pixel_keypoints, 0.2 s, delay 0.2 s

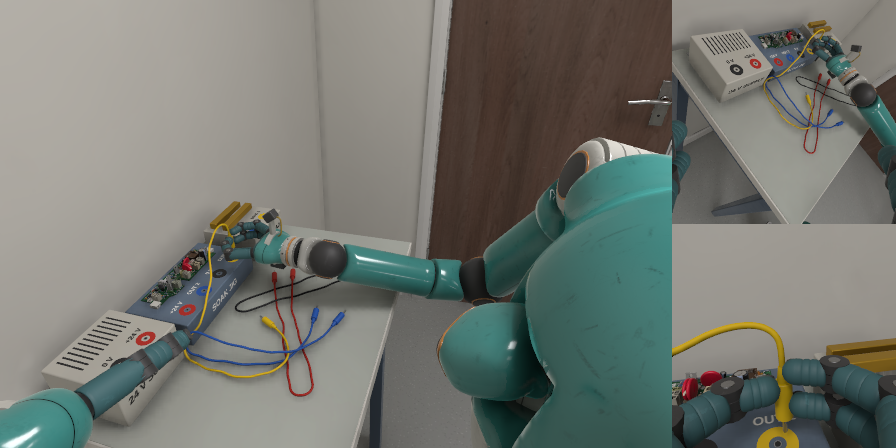R -225 28 896, -89 -16 42, 44 -48 76, 3, tips 0 -11 130, 12 7 131, -12 10 131. L -192 144 347, -7 10 99, 79 -60 12, 126, tips 0 75 145, 12 -74 147, -12 -74 147. Base. Camera 574, -3 -86 -51

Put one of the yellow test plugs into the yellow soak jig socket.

R439541500390529503394523498t500523481i500482486m500479486 L159859500 B500500500
